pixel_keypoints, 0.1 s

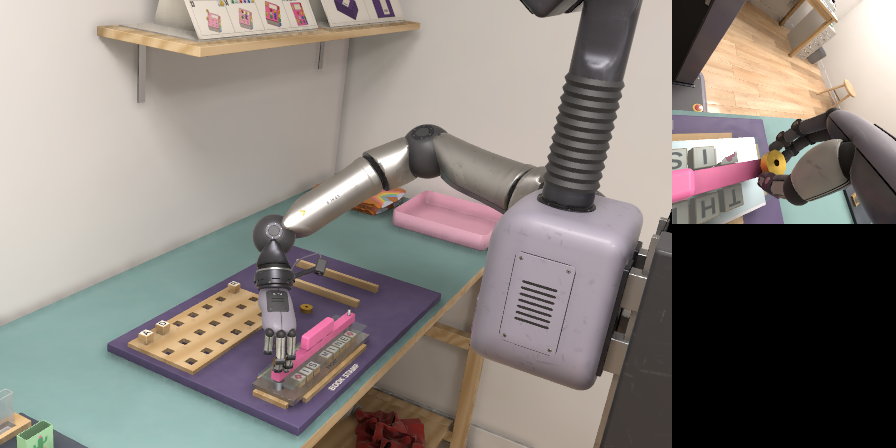R -88 219 1200, -10 93 36, 19 38 -91, 19, tips 12 22 104, 20 54 105, 5 53 105, -8 36 47. Base. Camera 726, 11 -93 -36

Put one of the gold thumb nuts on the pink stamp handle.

R451601500442691501448713498t502498500i500503500m500503500r500500500 B500500500
